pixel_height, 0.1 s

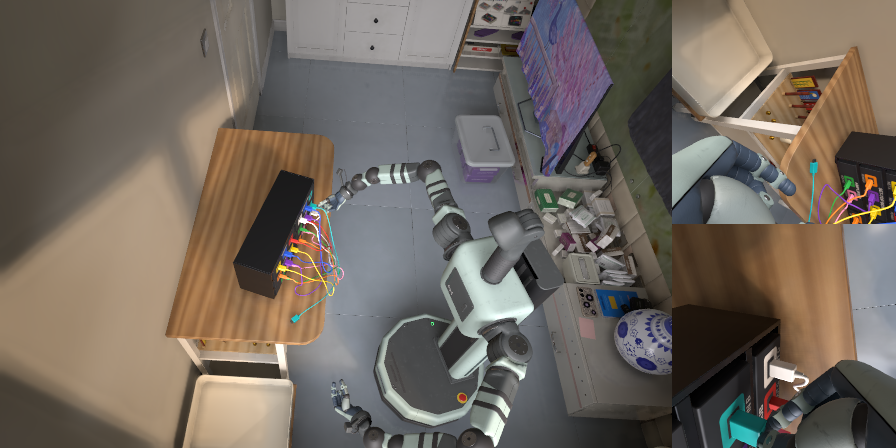R 13 1547 1104, -91 2 -42, 0 100 5, 0, tips 12 32 104, 14 44 106, 6 37 57, -9 35 51. L 87 1471 358, -25 -18 95, 52 -85 -2, 15, tips 12 -20 105, 13 -59 106, 6 -37 62, -8 -34 55. Base. Camera 1658, 5 83 55, 100 -5 0

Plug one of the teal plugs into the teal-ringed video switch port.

R316206114500500502501t502509497i502489496m500500500r500500500 L337384187500500500501t500500500m500500501r500500500 B500500500
